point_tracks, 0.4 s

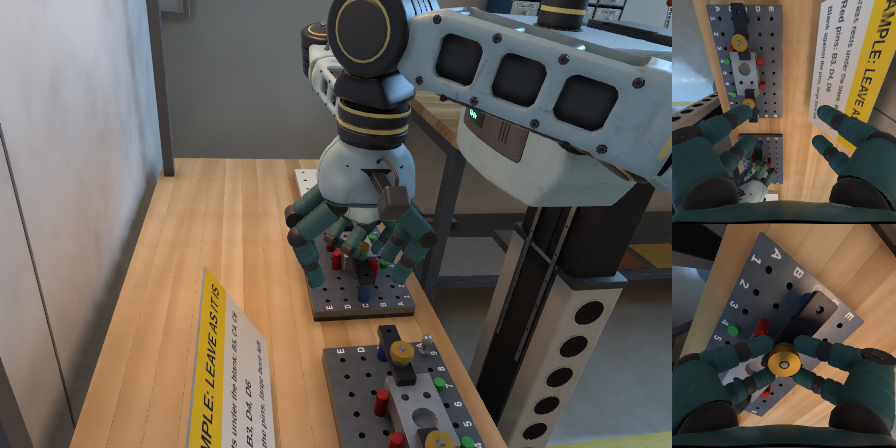R 40 54 806, -9 86 50, -69 30 -66, 17, tips 19 -17 109, 19 16 109, -19 16 109, -19 -16 109. L 18 42 464, -9 86 50, -98 1 -19, 64, tips 19 40 124, 19 -39 124, -19 -40 124, -19 40 124. Base. Camera 516, 9 -86 -50
0: (367.3, 191.6, 0.747)
1: (365.6, 250.9, 0.818)
2: (351.4, 258.4, 0.794)
3: (0.019, -0.017, 0.109)
4: (0.019, 0.016, 0.109)
5: (-0.019, 0.016, 0.109)
6: (-0.019, -0.016, 0.109)
10: (367.9, 151.5, 0.404)
11: (311.0, 267.4, 0.456)
12: (394.0, 264.8, 0.472)
13: (0.019, 0.040, 0.124)
14: (0.019, -0.039, 0.124)
15: (-0.019, -0.040, 0.124)
16: (-0.019, 0.040, 0.124)
base: (0.000, 0.000, 0.000)

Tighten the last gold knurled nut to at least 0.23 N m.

0: (367.2, 191.2, 0.747)
1: (358.8, 250.8, 0.816)
2: (358.7, 257.9, 0.796)
3: (0.019, -0.008, 0.109)
4: (0.019, 0.008, 0.109)
5: (-0.019, 0.008, 0.109)
6: (-0.019, -0.008, 0.109)
10: (367.9, 151.5, 0.404)
11: (311.0, 267.5, 0.456)
12: (394.1, 264.9, 0.472)
13: (0.019, 0.041, 0.124)
15: (-0.019, -0.039, 0.123)
